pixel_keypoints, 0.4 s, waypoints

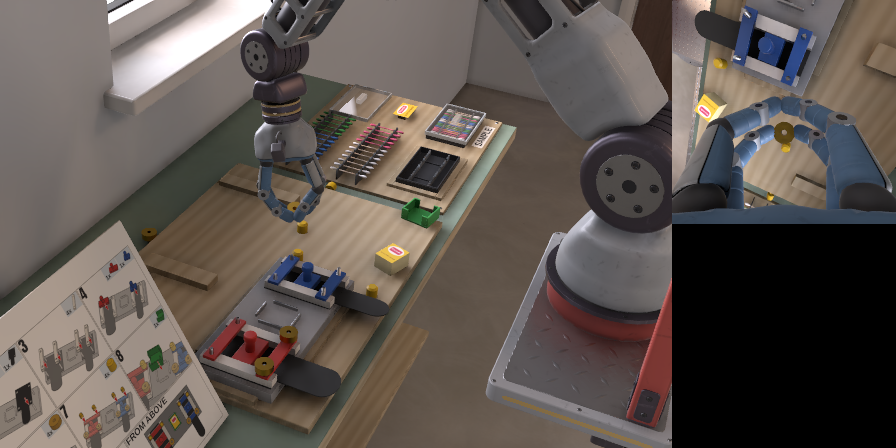R -67 -20 1430, 9 92 38, -100 7 7, 0, tips 18 -8 143, 18 4 142, -18 17 146, -18 -18 146. Camera 899, 6 -83 -56

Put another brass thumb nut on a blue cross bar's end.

R454431454488537449477546440t500501500i500498499m500488495r500513495
